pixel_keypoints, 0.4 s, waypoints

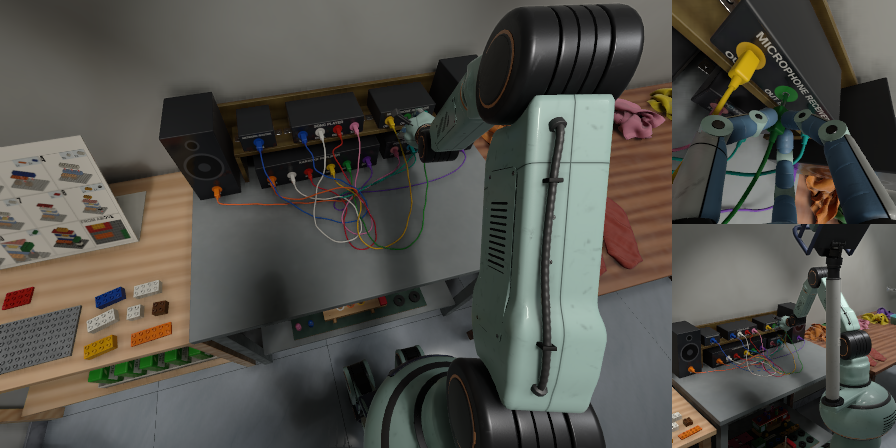R 232 -301 837, 2 -50 86, 87 -41 -26, 9, tips 0 -16 145, 6 2 146, -13 8 146. Base. Head -15 58. Camera 714, 0 -53 -85

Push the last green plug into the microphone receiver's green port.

R584357511571347508577342511t500512494i490493493m512491493 E501500
